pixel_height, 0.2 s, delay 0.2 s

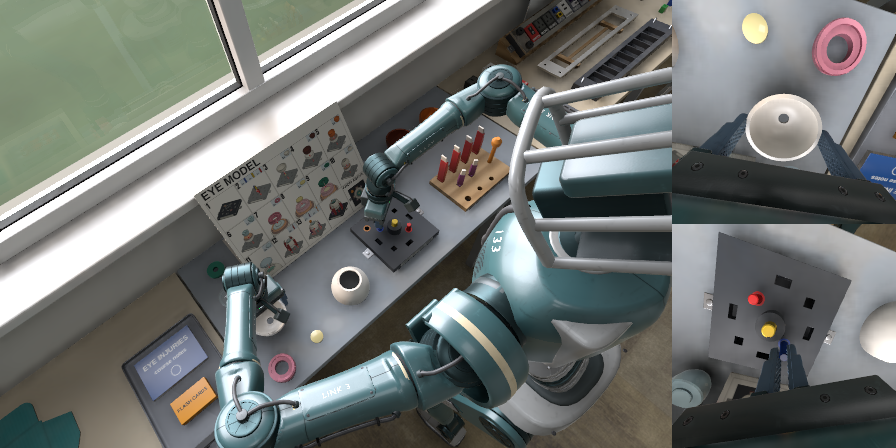R 36 911 557, 0 100 -2, -33 -1 -94, 11. L -249 921 314, -1 100 -1, -75 -1 -66, 95. Base. Camera 970, -8 85 52, 100 9 0

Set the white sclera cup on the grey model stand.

R379222050500500500489 L265314048500500500491 B500500500
